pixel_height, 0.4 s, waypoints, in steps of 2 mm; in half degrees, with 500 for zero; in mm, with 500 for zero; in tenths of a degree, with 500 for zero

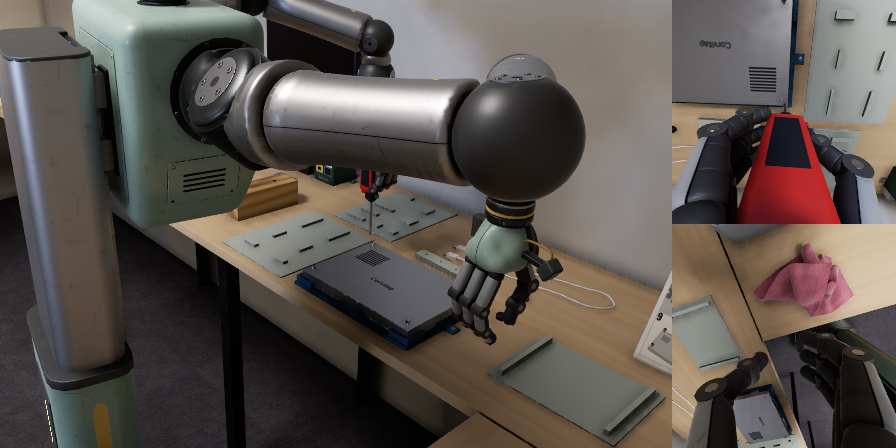R 223 500 787, 0 100 -1, -87 0 -50, 36, tips 0 -28 145, 23 26 146, 0 26 147, -23 26 147. L 94 561 1434, 1 100 -1, -64 2 77, 35, tips 0 28 144, 23 -23 146, 0 -25 146, -23 -22 146. Base. Camera 1532, 1 42 91, 100 -2 0

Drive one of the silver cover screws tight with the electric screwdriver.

R493318516500500500499t500500500i500500500m500500500r500500500 L374183483500500500485t500462481i500521493m500524491r500520492 B500500500
